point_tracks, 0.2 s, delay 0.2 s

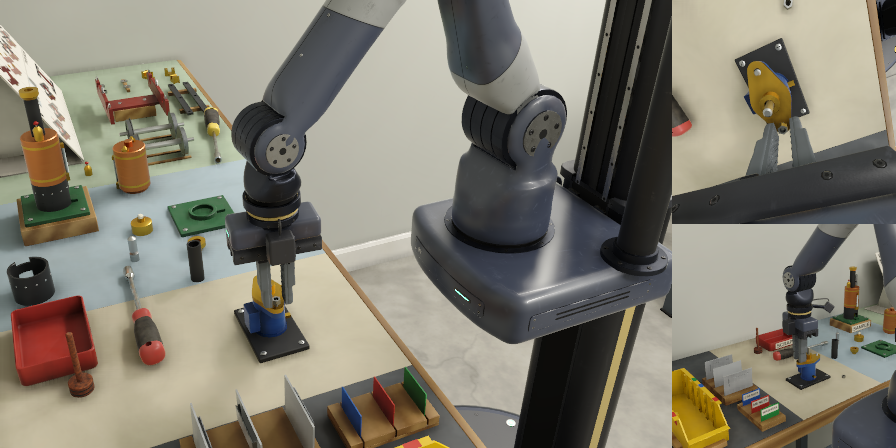R -77 92 947, 0 85 52, 95 -17 27, 16. Base. Camera 1519, 0 -85 -52
0: (271.8, 214.9, 0.884)
1: (262.5, 296.4, 0.942)
2: (289.4, 291.1, 0.952)
base: (0.000, 0.000, 0.000)

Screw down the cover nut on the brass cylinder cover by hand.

0: (271.1, 214.9, 0.884)
1: (269.6, 301.7, 0.932)
2: (281.6, 286.0, 0.961)
